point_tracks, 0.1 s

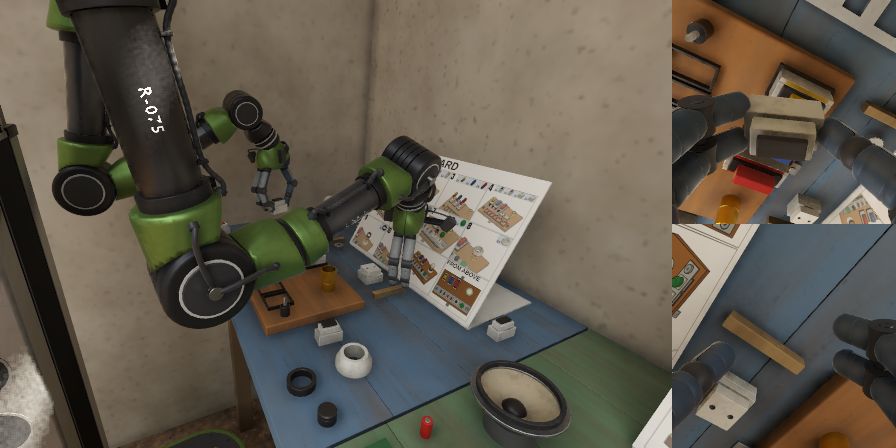R 133 93 691, -3 93 36, -33 33 -88, 57, tips 0 -38 145, 12 36 147, -12 36 147. L -147 -52 868, 5 96 28, 66 -24 71, 38, tips 0 27 144, 12 -28 146, -12 -28 146. Base. Camera 1226, 3 -93 -36
0: (408.2, 212.7, 0.648)
1: (404.5, 261.2, 0.725)
2: (398.3, 278.3, 0.657)
3: (0.000, -0.038, 0.145)
4: (0.012, 0.036, 0.147)
5: (-0.012, 0.036, 0.147)
10: (271.8, 153.8, 0.835)
11: (285.3, 200.0, 0.889)
12: (267.4, 204.5, 0.848)
13: (0.000, 0.027, 0.144)
14: (0.012, -0.028, 0.146)
15: (-0.012, -0.028, 0.146)
base: (0.000, 0.000, 0.000)

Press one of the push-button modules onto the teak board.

0: (408.1, 212.6, 0.648)
1: (404.5, 261.0, 0.726)
2: (398.2, 278.3, 0.657)
3: (0.000, -0.037, 0.145)
4: (0.012, 0.036, 0.146)
10: (256.3, 164.6, 0.797)
11: (268.9, 213.9, 0.839)
12: (252.2, 216.7, 0.815)
13: (0.000, -0.001, 0.133)
14: (0.012, -0.003, 0.138)
15: (-0.012, -0.003, 0.138)
